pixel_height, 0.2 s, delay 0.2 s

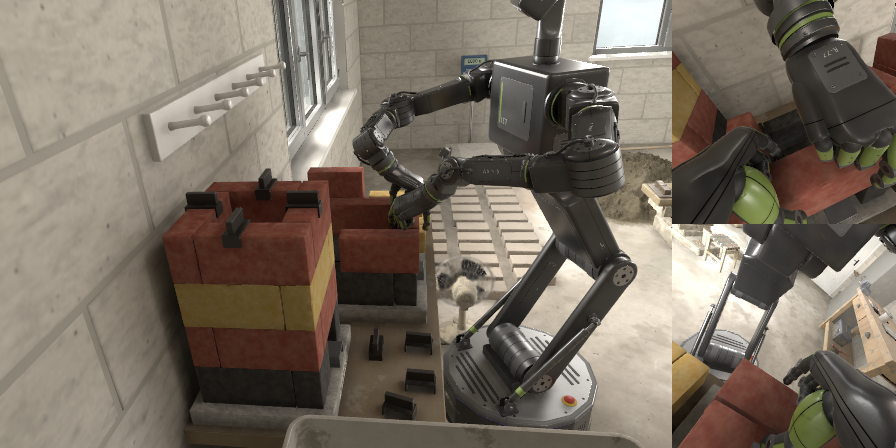R 163 582 1248, 0 100 3, 99 0 -13, 45, tips 14 5 124, 15 86 126, 7 44 66, -10 41 58, -22 41 52. L 147 584 1152, 3 94 34, 99 1 -13, 45, tips 15 -5 125, 14 -87 126, 6 -44 66, -10 -41 58, -22 -41 52. Base. Camera 813, -3 44 90, 100 7 0

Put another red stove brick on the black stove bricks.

R408204244500500500499t500501500i500501500m500500508r500499506l500499506 L408220243500500500498t501498500i501500500m500500508r500501505l501504505 B500500500
